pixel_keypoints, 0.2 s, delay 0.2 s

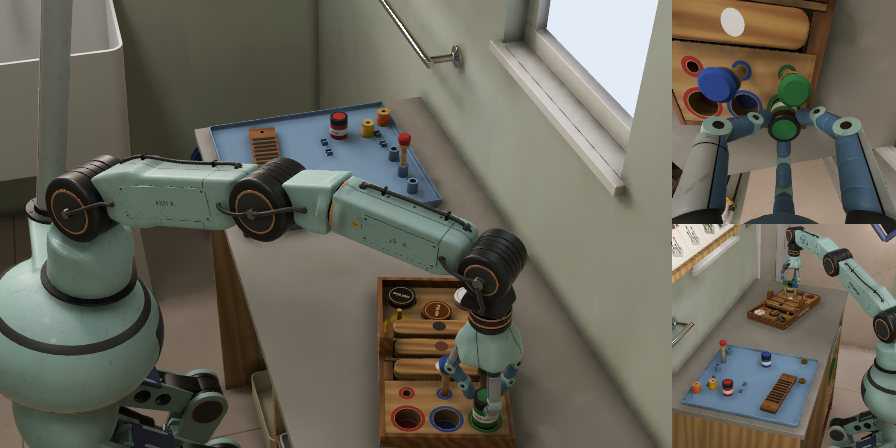R 222 254 1477, 6 80 60, 90 22 -38, 32, tips 0 -24 145, 21 12 146, -22 12 146. Base. Camera 1189, 0 -79 -61

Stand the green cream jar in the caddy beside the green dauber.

R650673504635755502659766505t500509496i490494496m511493495 B500500500
